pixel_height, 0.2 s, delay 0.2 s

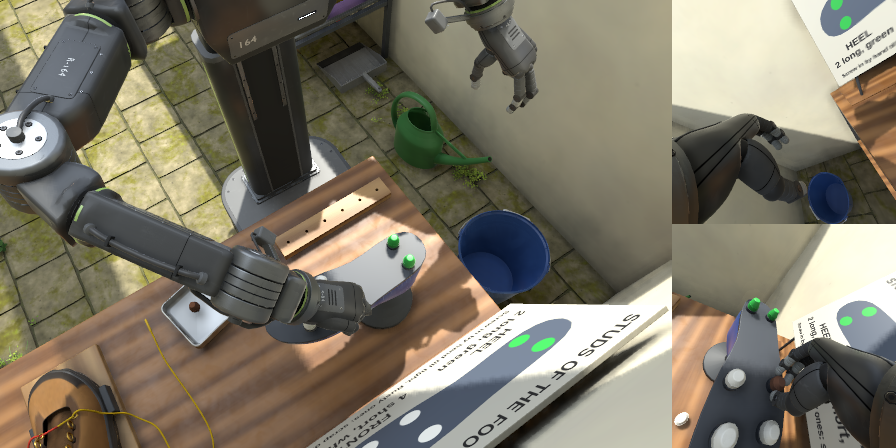R -18 668 188, -2 100 0, 100 2 7, 16, tips 11 25 104, 20 57 106, 5 51 104, -8 36 47, -18 35 43. L 225 577 501, 0 100 -1, -76 0 65, 53, tips 13 -7 104, 20 -72 106, 5 -72 105, -8 -34 55, -18 -33 50. Base. Camera 864, -3 90 44, 100 4 0

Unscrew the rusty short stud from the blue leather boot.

R339309196500607498501t500500500i500500500m500500500r500499501l501499500 L495093286500500500499t500500500i500500500m500500500r500499500l500500500 B500500500
